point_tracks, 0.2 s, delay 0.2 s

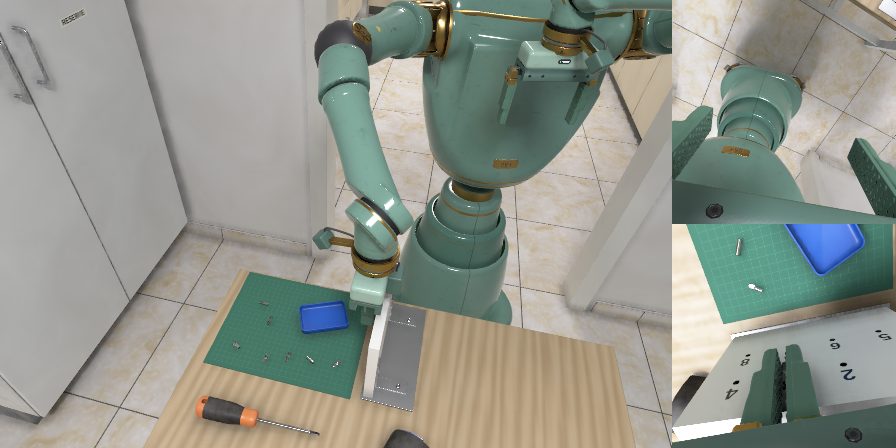R 53 149 741, -2 76 65, 24 -63 74, 6. L 348 -187 783, -1 73 69, -100 0 -2, 110. Camera 1559, 1 -73 -68
0: (373.1, 262.3, 0.663)
1: (365.9, 319.9, 0.732)
2: (368.9, 307.8, 0.751)
10: (560.8, 45.7, 0.701)
11: (498.8, 114.6, 0.782)
12: (573.4, 115.0, 0.785)

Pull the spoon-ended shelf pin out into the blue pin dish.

0: (361.7, 260.1, 0.667)
1: (355.8, 316.3, 0.738)
2: (358.4, 306.9, 0.752)
10: (560.3, 45.6, 0.701)
11: (498.4, 114.6, 0.782)
12: (573.0, 115.0, 0.785)
